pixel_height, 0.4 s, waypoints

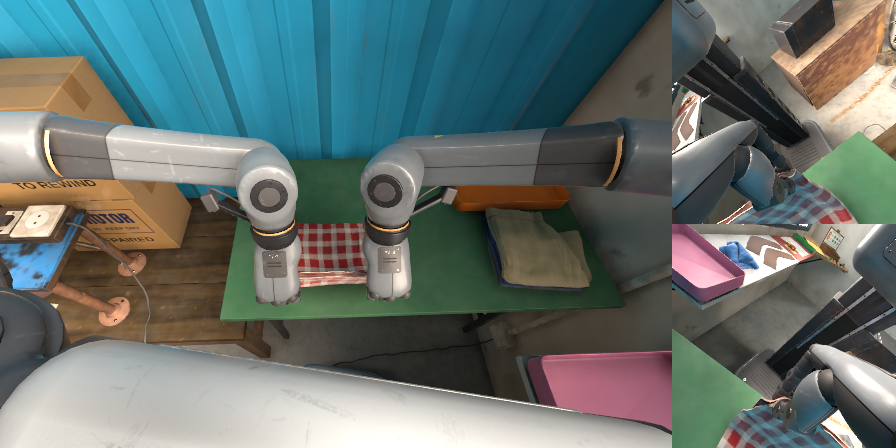R 92 493 187, 0 97 23, 4 23 -97, 0, tips 16 32 122, 23 45 123, 6 46 124, -13 48 121. L -101 492 181, 0 97 25, -3 -25 97, 0, tips 15 -32 123, 23 -45 123, 6 -45 124, -13 -48 121. Base. Head 8 58. Camera 639, 0 85 53, 100 0 0

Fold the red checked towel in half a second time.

R385277145500500500501t504527488i499485493m500493496r500500500 L279280146501500500500t505471488i499514493m500507496r499499500 B500500500
